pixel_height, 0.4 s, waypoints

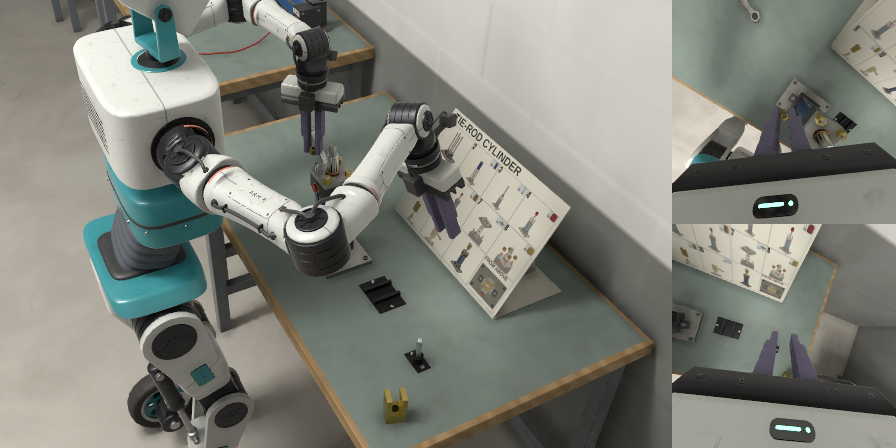R 217 968 1123, 34 94 3, 59 -19 -78, 23. L -44 1036 1480, 0 100 0, 95 0 -33, 16. Base. Camera 1278, 0 65 76, 100 -1 0

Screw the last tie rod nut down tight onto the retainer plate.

R446226311 L315144287500467500484 B500500500
